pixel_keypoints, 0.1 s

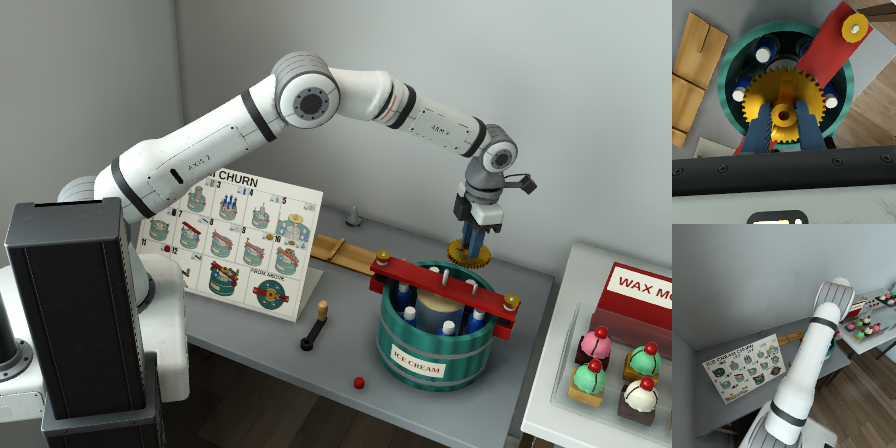R 265 45 1363, -6 80 59, 23 59 -77, 24. Base. Camera 1852, 6 -80 -59

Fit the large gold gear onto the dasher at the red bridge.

R643463504628528502634546506 B500500500
